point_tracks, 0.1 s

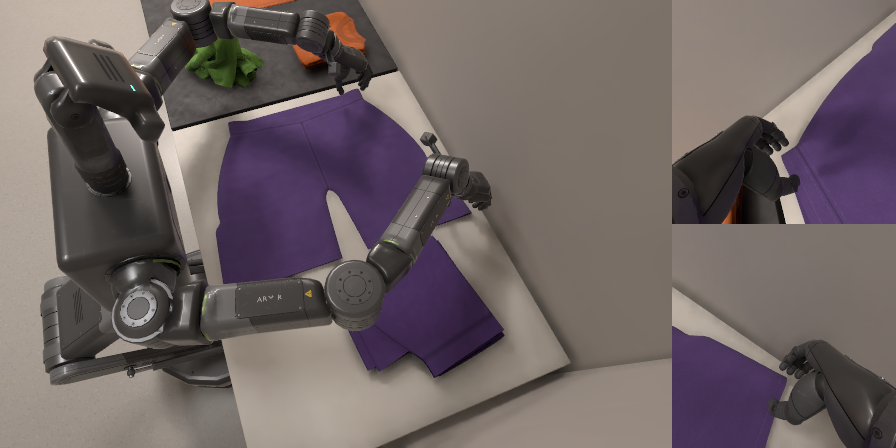R 300 -60 948, -2 42 91, 94 -30 16, 46, tips 15 16 124, 21 77 125, 4 78 125, -12 78 122, -28 80 109. L 45 -384 1092, -2 42 91, -94 30 -16, 46, tips 15 -16 124, 21 -77 125, 4 -77 125, -12 -78 122, -28 -80 109. Base. Camera 1682, 2 -42 -91
0: (474.9, 171.9, 0.839)
1: (445.8, 202.4, 0.942)
2: (469.9, 194.5, 0.953)
3: (0.015, 0.016, 0.124)
4: (0.021, 0.077, 0.125)
5: (0.004, 0.078, 0.125)
6: (-0.012, 0.078, 0.122)
7: (-0.028, 0.080, 0.109)
10: (353.7, 51.7, 0.983)
11: (340.0, 89.6, 1.087)
12: (361.9, 83.9, 1.098)
13: (0.015, -0.016, 0.124)
14: (0.021, -0.077, 0.125)
15: (0.004, -0.077, 0.125)
16: (-0.012, -0.078, 0.122)
17: (-0.028, -0.080, 0.109)
base: (0.000, 0.000, 0.000)

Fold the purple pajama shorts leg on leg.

0: (474.7, 172.7, 0.841)
1: (445.7, 203.1, 0.944)
2: (469.7, 195.2, 0.955)
6: (-0.012, 0.077, 0.122)
7: (-0.027, 0.080, 0.109)
10: (353.9, 52.4, 0.986)
11: (340.1, 90.1, 1.090)
12: (362.0, 84.5, 1.100)
15: (0.004, -0.078, 0.125)
17: (-0.027, -0.080, 0.109)
